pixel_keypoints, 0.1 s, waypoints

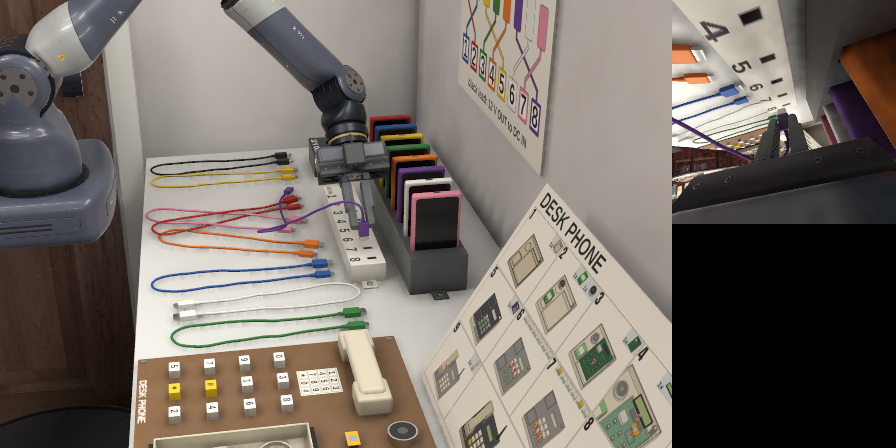R 40 -6 1487, 16 94 -30, 98 -12 14, 15. Base. Camera 1535, -1 -90 -44

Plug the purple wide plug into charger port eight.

R513394497520500499532498497 B500500500
